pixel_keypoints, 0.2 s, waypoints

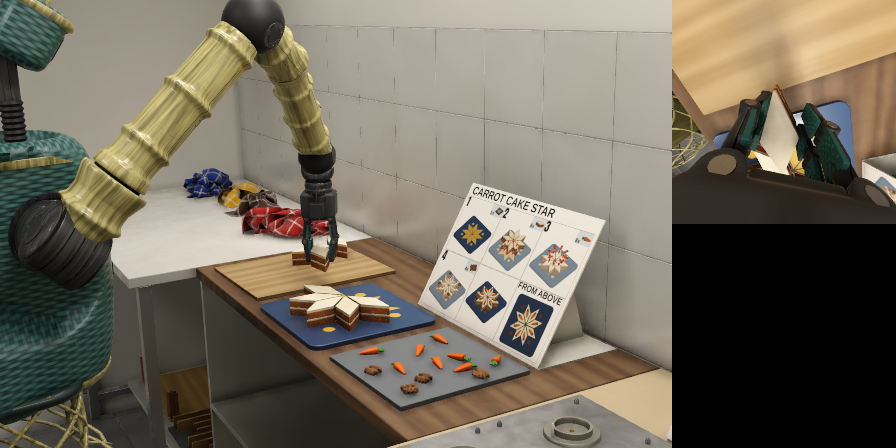R -35 66 2084, 4 97 25, 99 0 -13, 41. Base. Camera 677, -4 -97 -25

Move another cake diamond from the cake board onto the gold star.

R493475480485549481507550479 B500500500
